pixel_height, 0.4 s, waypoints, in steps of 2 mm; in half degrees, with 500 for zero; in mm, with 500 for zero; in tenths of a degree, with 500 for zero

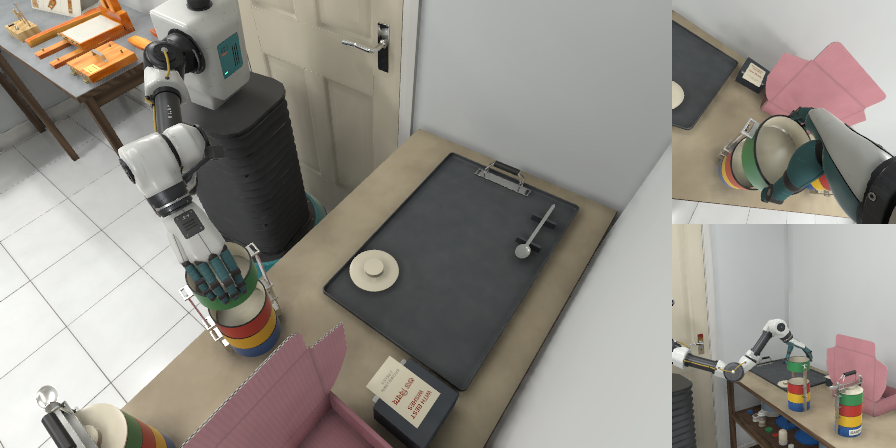R -262 611 410, -1 100 -3, 61 -2 -79, 96, tips 15 -13 121, 21 115 118, 4 115 120, -13 112 118, -28 106 100. Base. Camera 1649, -7 77 63, 100 9 0

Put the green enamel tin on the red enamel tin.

R225274507t499530504i499485505m501490502r501494502l500500500 B500500500
